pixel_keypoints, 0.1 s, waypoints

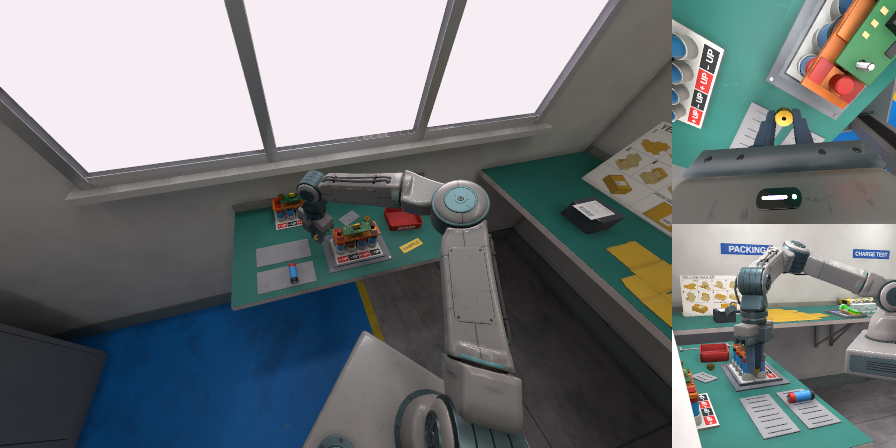R -65 45 777, -1 65 76, 76 50 -41, 23. Base. Head 32 50. Camera 694, 0 -65 -76

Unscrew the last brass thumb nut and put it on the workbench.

R476493535476521530481531532 B500500500 E497499
